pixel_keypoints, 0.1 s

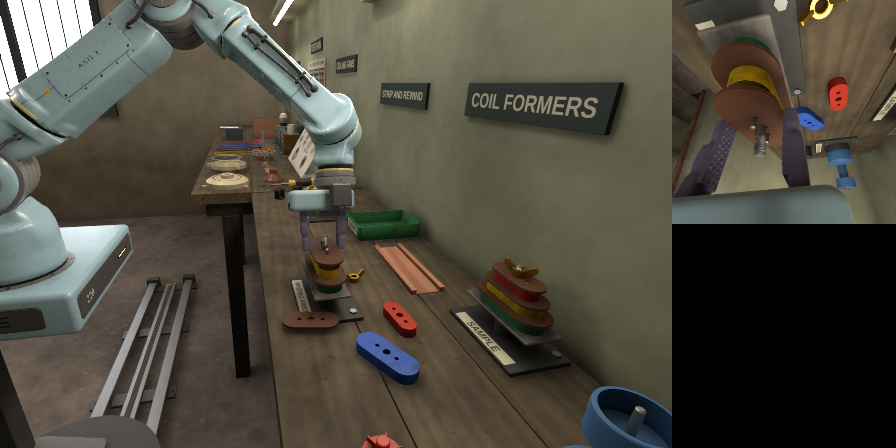R 2 29 602, 4 100 6, 97 -5 25, 46. Camera 1165, 3 -93 -36

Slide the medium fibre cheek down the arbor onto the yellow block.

R497426507484533509516530505
